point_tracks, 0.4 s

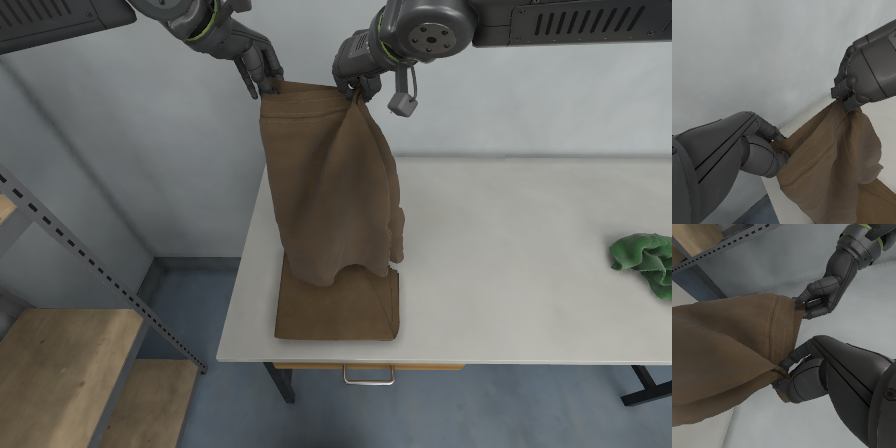R 42 -194 460, 23 13 96, -90 -36 27, 0, tips 14 37 103, 19 51 106, 0 48 106, -10 41 102, -23 42 92. L -91 -193 462, 33 68 65, -21 73 -65, 0, tips 9 -44 100, 18 -50 106, 1 -51 106, -11 -43 102, -24 -44 92. Base. Head 0 49. Camera 1504, 0 -66 -75
0: (347.0, 37.5, 0.344)
1: (368.6, 96.3, 0.457)
2: (356.4, 93.1, 0.463)
3: (0.014, 0.037, 0.103)
4: (0.019, 0.051, 0.106)
5: (0.000, 0.048, 0.106)
6: (-0.010, 0.041, 0.102)
7: (-0.023, 0.042, 0.092)
10: (231.4, 4.6, 0.383)
11: (272.6, 98.6, 0.455)
12: (277.1, 92.7, 0.468)
13: (0.009, -0.044, 0.100)
14: (0.018, -0.050, 0.106)
15: (0.001, -0.051, 0.106)
16: (-0.011, -0.043, 0.102)
17: (-0.024, -0.044, 0.092)
base: (0.000, 0.000, 0.000)
head: (0.000, 0.850)

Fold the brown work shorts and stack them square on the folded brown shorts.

0: (351.6, 27.5, 0.375)
1: (372.5, 82.7, 0.488)
2: (361.0, 79.8, 0.493)
3: (0.019, 0.071, 0.079)
4: (0.016, 0.025, 0.094)
5: (0.004, 0.034, 0.099)
6: (-0.011, 0.041, 0.102)
10: (241.8, -4.8, 0.410)
11: (280.3, 84.4, 0.485)
12: (284.1, 78.8, 0.497)
13: (0.018, -0.070, 0.080)
14: (0.016, -0.025, 0.093)
15: (0.004, -0.037, 0.099)
16: (-0.010, -0.042, 0.102)
17: (-0.023, -0.044, 0.092)
